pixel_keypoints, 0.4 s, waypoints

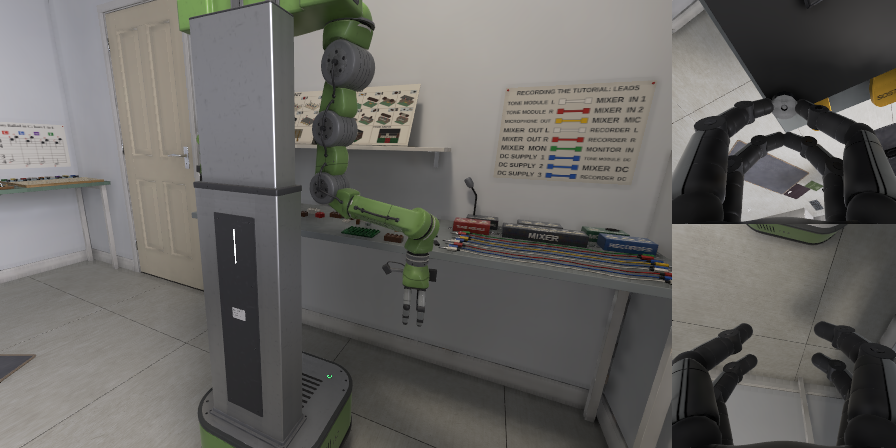R 213 248 867, -2 97 24, 23 -23 94, 60, tips 18 -38 147, 18 38 147, -18 38 147, -18 -38 147. L -636 -151 1538, -8 98 20, 57 21 -79, 19, tips 18 17 145, 18 -18 146, -18 -5 141, -18 6 142. Base. Camera 1107, 2 -97 -24

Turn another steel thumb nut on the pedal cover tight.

R578571501575643495575620505t500500500i500500500m500500500r500500500 L371417505370453512374451507t500486495i500521492m500508497r500493497 B500500500
